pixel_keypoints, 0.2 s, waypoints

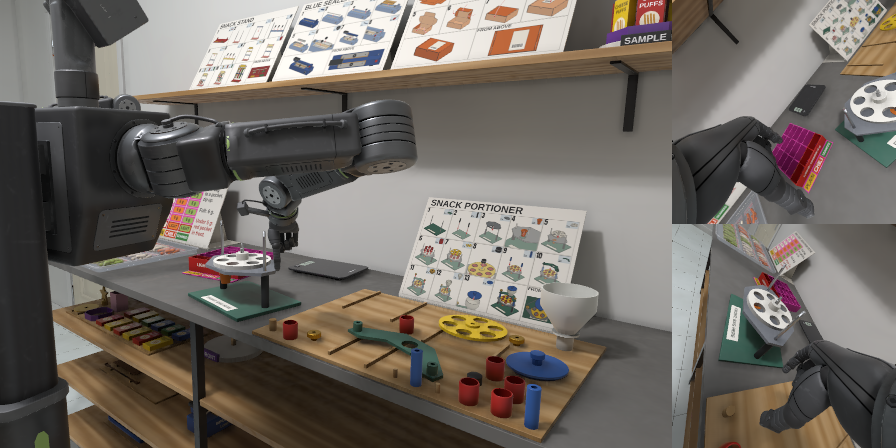R -128 82 1083, 0 99 17, -10 -17 98, 37, tips 13 5 105, 13 73 106, 5 36 62, -8 33 56, -18 33 50. L -473 -143 1384, -1 99 16, -81 9 -58, 54, tips 13 6 104, 12 -85 105, 5 -36 62, -8 -34 55, -18 -32 50. Base. Camera 420, 1 -99 -16

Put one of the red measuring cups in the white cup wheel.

R448509473449596475448587471t500500500i500500500m500501500r500500500l500500500 L330358500316423498346422502t500500500i500500500m500500499r500500500l500500500 B500500500
